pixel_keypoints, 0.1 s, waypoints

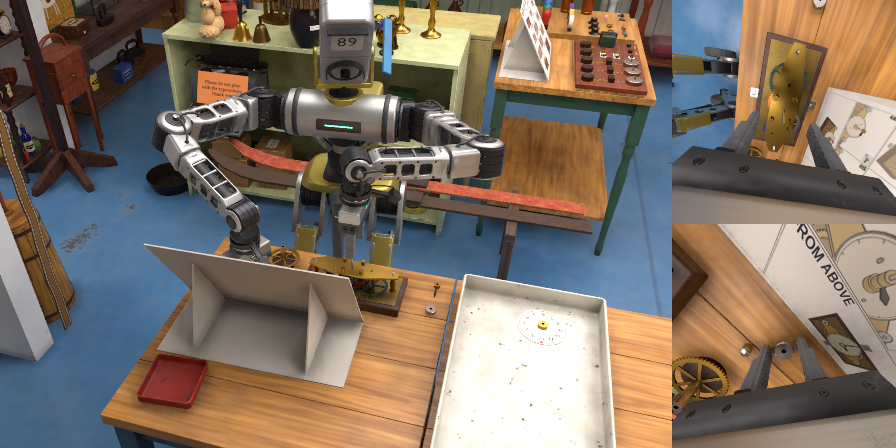R -206 150 1541, 1 80 59, -69 44 -58, 36. L 43 44 1456, 0 81 59, -28 57 -77, 66. Base. Camera 1049, 0 -80 -59

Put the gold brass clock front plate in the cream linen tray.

R410533500423582500405599500 L518474509514553510521522507 B500500500
